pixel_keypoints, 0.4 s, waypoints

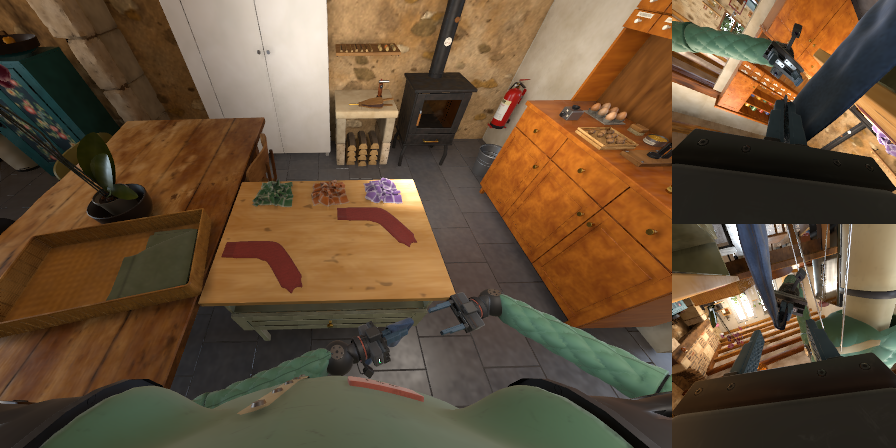R 327 308 733, -96 22 -18, 28 73 -62, 59. L 200 321 695, 94 -27 22, -31 -34 89, 4. Base. Head 0 50. Camera 1609, 0 -64 -77

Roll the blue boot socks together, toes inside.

R633626500 L529680497564654488566661508 B500500500
